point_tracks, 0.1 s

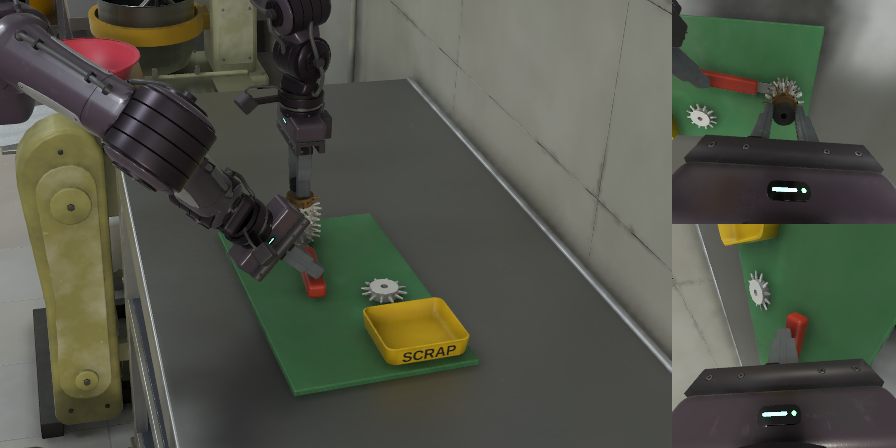R -33 64 1628, 64 47 61, -65 76 9, 0. L -56 -63 1727, -3 88 47, -29 -46 84, 30. Base. Camera 872, 3 -88 -47
0: (256.1, 228.5, 1.555)
1: (316.8, 262.1, 1.627)
2: (307.9, 272.5, 1.629)
10: (299.8, 110.0, 1.670)
11: (294.3, 175.3, 1.748)
12: (302.8, 189.4, 1.706)
base: (0.000, 0.000, 0.000)

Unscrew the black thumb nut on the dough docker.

0: (256.2, 232.8, 1.557)
1: (315.8, 267.2, 1.629)
2: (306.8, 277.5, 1.631)
10: (300.5, 109.9, 1.670)
11: (293.8, 173.2, 1.754)
12: (304.6, 191.5, 1.699)
